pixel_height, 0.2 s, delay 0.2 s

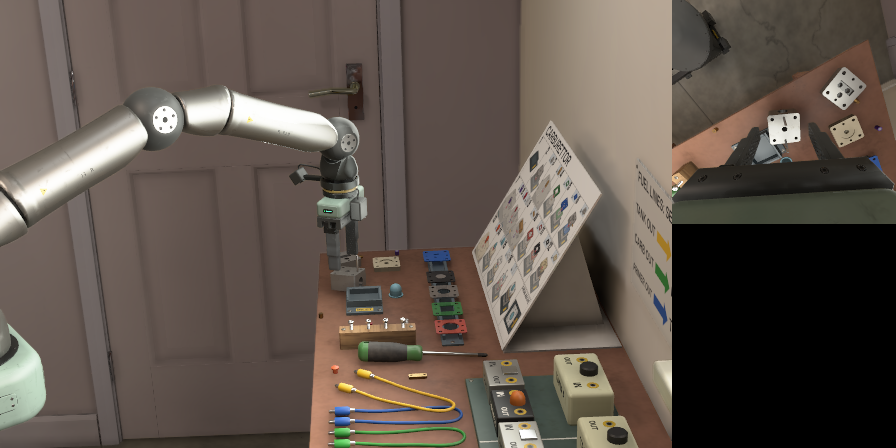R -26 781 1905, 0 100 0, 41 0 91, 69. Base. Camera 845, -2 35 94, 100 5 0

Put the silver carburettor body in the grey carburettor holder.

R344270033500501500500 B500500500
